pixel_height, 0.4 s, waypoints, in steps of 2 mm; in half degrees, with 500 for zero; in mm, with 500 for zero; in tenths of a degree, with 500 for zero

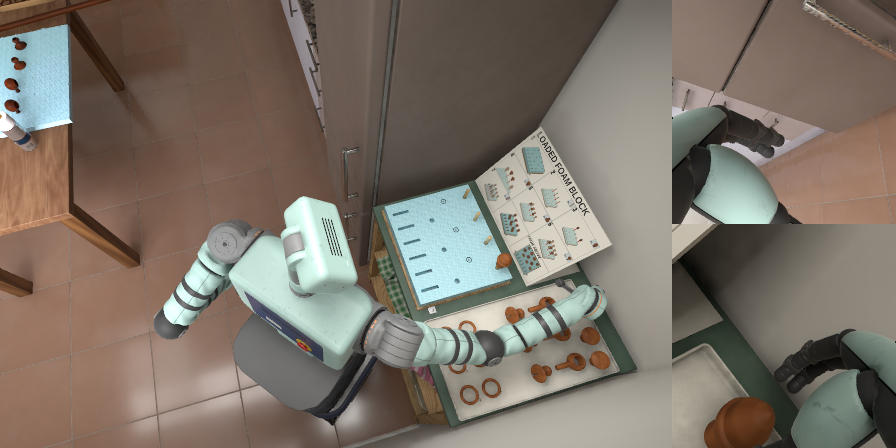R 703 1299 337, 0 100 0, 90 0 43, 56, tips 13 5 104, 20 73 105, 5 74 105. L -382 1523 557, -14 94 31, -63 16 -76, 81, tips 13 10 103, 18 -89 104, 3 -90 105. Base. Camera 2216, -3 91 42, 100 3 0

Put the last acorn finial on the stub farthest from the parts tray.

R576300446500500500501t500500500i500500500m500500500 L248259346 B500500500
